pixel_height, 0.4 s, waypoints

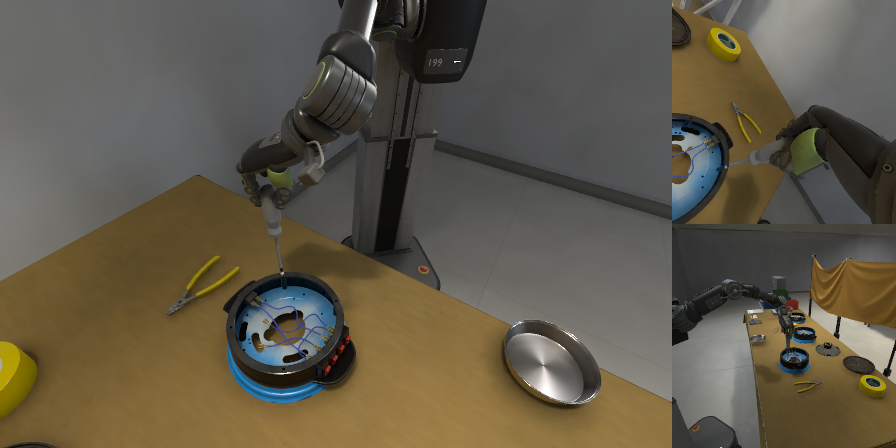R -102 314 417, 0 99 15, -95 -4 32, 18, tips 17 31 113, 25 65 113, 9 66 114, -12 41 61, -26 46 51. Camera 579, 1 66 75, 100 -2 0

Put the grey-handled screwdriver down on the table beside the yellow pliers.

R250182284491500502485t506539479i498481494m497480492r500500500l500500500
